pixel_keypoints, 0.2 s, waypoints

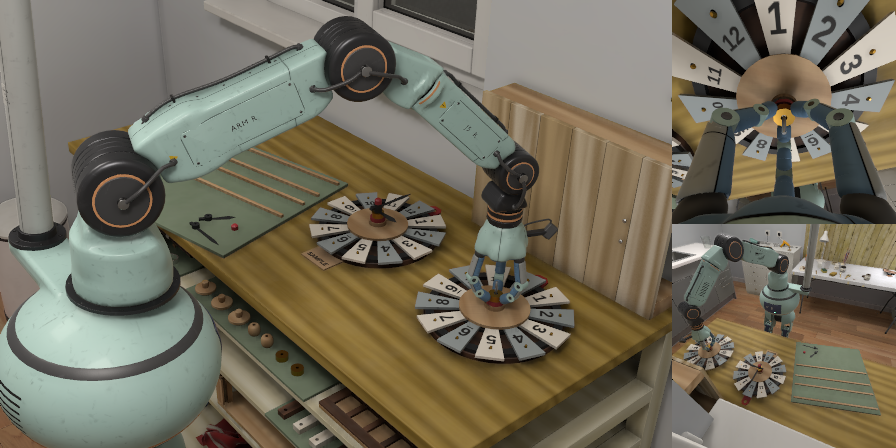R 285 122 1582, 0 86 51, -27 49 -83, 20, tips 0 -18 146, 15 9 145, -16 10 146. Base. Camera 974, 0 -86 -51

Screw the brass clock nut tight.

R664515500659595495658605505t500517491i478488486m522486486 B500500500
